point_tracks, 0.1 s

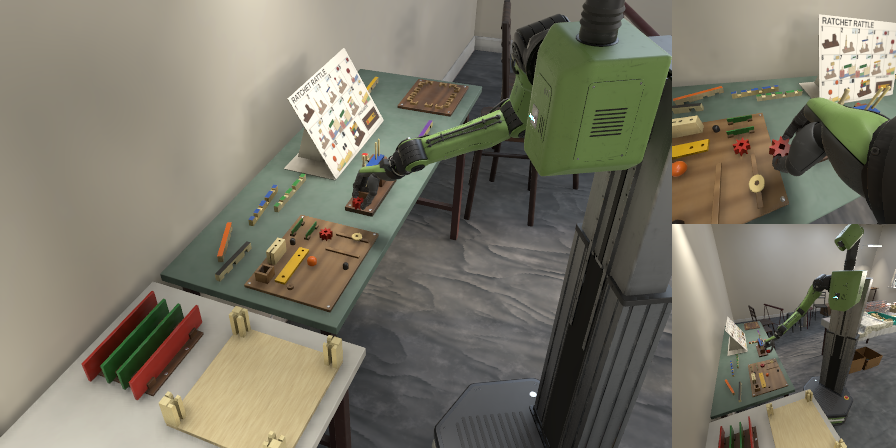R 66 -63 1773, -35 86 36, -50 -50 70, 13, tips 15 27 124, 15 65 125, 6 45 63, -10 43 56. Base. Camera 1131, -5 -79 -61
0: (375.0, 161.8, 1.729)
1: (362.0, 203.3, 1.761)
2: (355.7, 197.7, 1.784)
3: (0.015, 0.027, 0.124)
4: (0.015, 0.065, 0.125)
5: (0.006, 0.045, 0.063)
6: (-0.010, 0.043, 0.056)
base: (0.000, 0.000, 0.000)

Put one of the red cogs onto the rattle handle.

0: (375.5, 145.2, 1.713)
1: (359.9, 185.0, 1.758)
2: (357.1, 181.3, 1.773)
3: (0.016, 0.034, 0.123)
4: (0.016, 0.058, 0.123)
6: (-0.010, 0.042, 0.056)
base: (0.000, 0.000, -0.001)
